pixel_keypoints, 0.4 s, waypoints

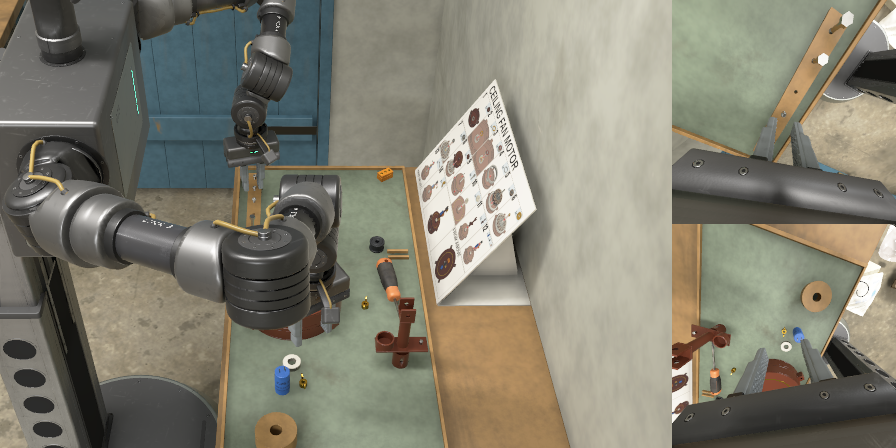R -40 175 1394, -4 73 69, -84 35 -41, 46. L -182 -89 1863, -4 73 69, -95 18 -24, 21. Base. Camera 1294, 4 -73 -69

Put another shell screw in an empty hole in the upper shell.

R476584500 L416387510408451511427451507
